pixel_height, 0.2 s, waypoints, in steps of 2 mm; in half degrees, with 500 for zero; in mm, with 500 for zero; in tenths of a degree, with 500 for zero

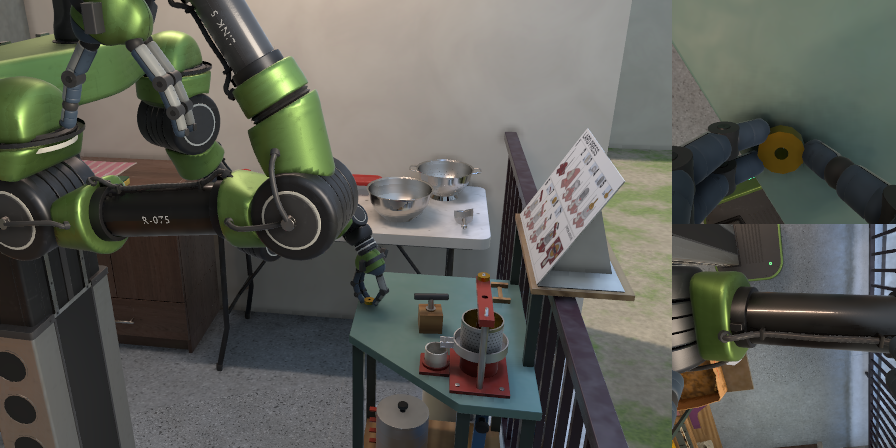R -248 192 752, 0 100 0, 98 0 -20, 126, tips 0 -75 146, 12 74 147, -12 74 147. L 86 935 1611, 0 100 0, 77 0 -64, 21, tips 0 20 145, 12 -18 147, -12 -19 147. Base. Camera 1762, 0 40 92, 100 1 0

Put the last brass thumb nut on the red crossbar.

R124118785 L376292430500500500485t500491497i500508498m500506498 B500500500
